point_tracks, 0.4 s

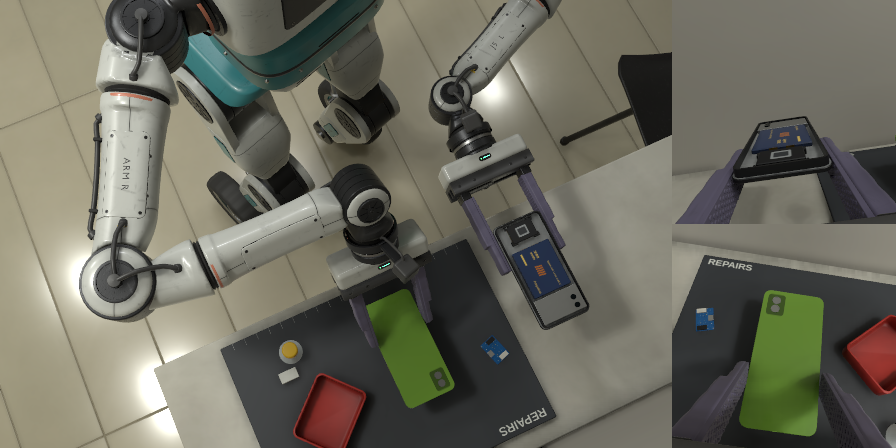R 90 144 1138, 23 69 68, -91 41 -10, 75. L 279 43 1132, 41 88 -22, -91 40 -10, 76. Camera 1218, 0 -25 -97
0: (381.0, 268.6, 1.056)
1: (426.7, 309.3, 1.143)
2: (367.4, 337.0, 1.133)
10: (490.9, 180.0, 1.159)
11: (499.5, 266.4, 1.127)
12: (558.5, 239.4, 1.137)

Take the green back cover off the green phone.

0: (370.5, 280.1, 1.101)
1: (410.7, 320.6, 1.187)
2: (362.3, 343.1, 1.178)
10: (490.8, 179.9, 1.159)
11: (504.3, 264.0, 1.129)
12: (553.7, 241.5, 1.137)
